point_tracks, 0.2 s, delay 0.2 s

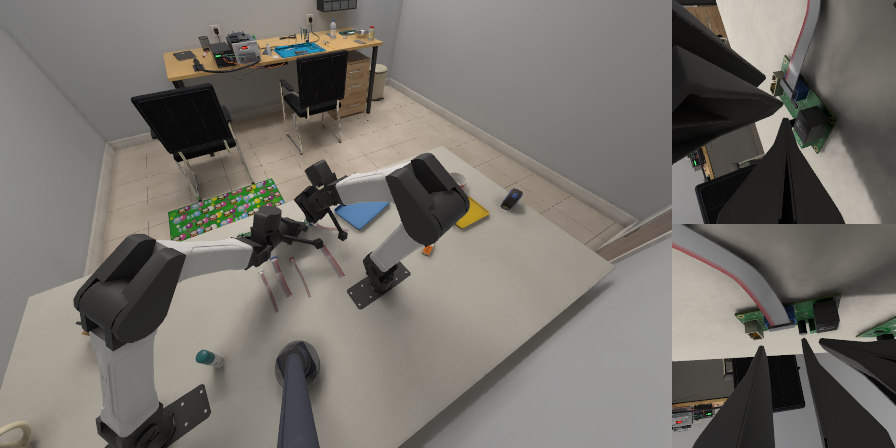R -84 -20 776, -55 15 82, -56 65 -51, 25. L -110 0 764, 22 -36 91, -30 86 41, 0. Camera 638, 0 -61 -79
0: (329.3, 210.1, 0.678)
1: (314.7, 213.1, 0.787)
2: (306.8, 221.3, 0.765)
10: (288.5, 238.0, 0.656)
11: (302.0, 225.6, 0.768)
12: (303.4, 220.6, 0.760)

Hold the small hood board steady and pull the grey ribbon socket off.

0: (328.0, 211.3, 0.684)
1: (314.2, 214.5, 0.794)
2: (306.2, 222.6, 0.771)
10: (289.2, 238.7, 0.664)
11: (302.7, 226.3, 0.777)
12: (304.1, 221.4, 0.769)
